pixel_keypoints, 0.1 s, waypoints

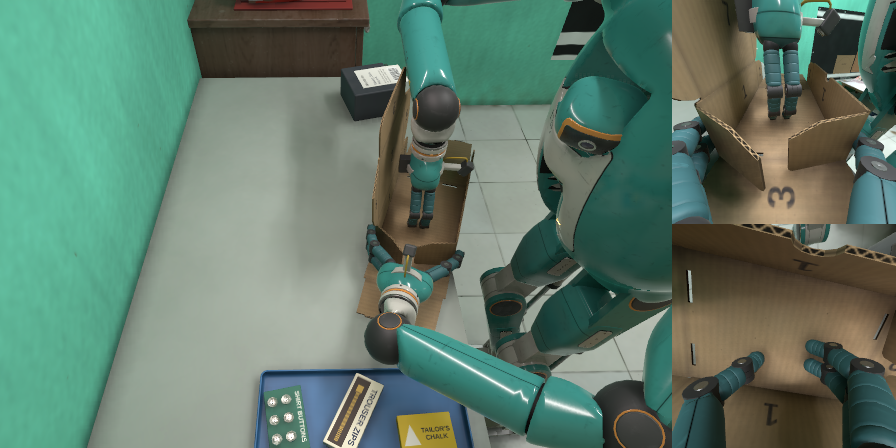R 157 -28 925, -1 66 75, -5 75 -66, 44, tips 0 -30 145, 12 31 147, -12 30 147. L 142 38 853, 28 -53 80, 95 24 -18, 126, tips 0 79 143, 12 -82 140, -12 -80 142. Base. Camera 1500, 0 -65 -76

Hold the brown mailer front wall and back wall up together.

R593401488582453491584492486t500500500i500506501m500501500 L566591503617544502538515503t500489505i500506503m500512505 B500499500
